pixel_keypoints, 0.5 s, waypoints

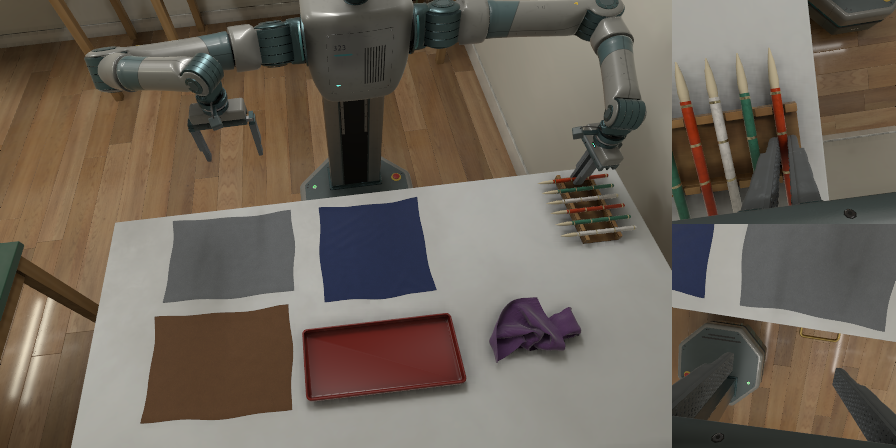R -274 -192 1134, 6 51 86, -99 12 -1, 128. L 717 -137 1249, 5 51 86, -11 -85 51, 11. Base. Camera 1934, -6 -51 -86

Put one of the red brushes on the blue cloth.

R385345500 L761384486740420485743429489 B500500500
